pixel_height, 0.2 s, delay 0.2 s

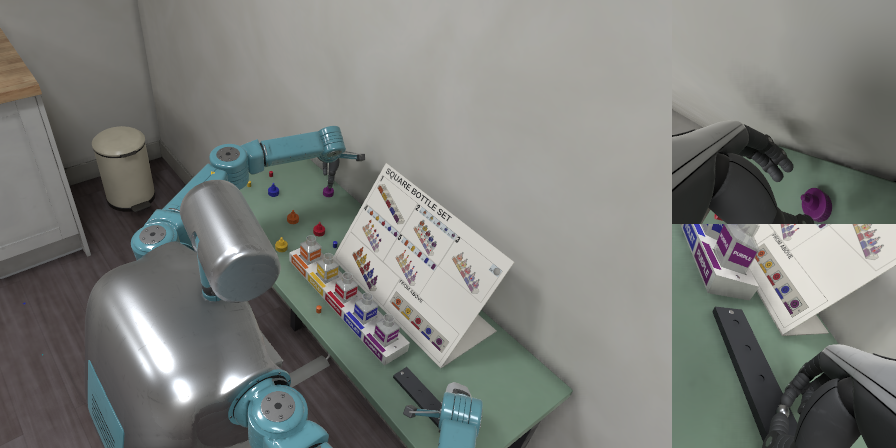R 297 1081 621, -1 100 0, 41 1 91, 2, tips 18 34 106, 19 58 108, 7 44 67. L 41 1027 1378, 0 100 -1, 10 -1 -99, 47, tips 15 -16 124, 23 -78 125, 6 -78 125. Base. Camera 1092, 4 66 75, 100 -6 0

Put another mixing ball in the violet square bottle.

R443403047500500500498t500501499i501496498m500501498 L328176065500500500499t500500500i500500500m500501500 B500500500
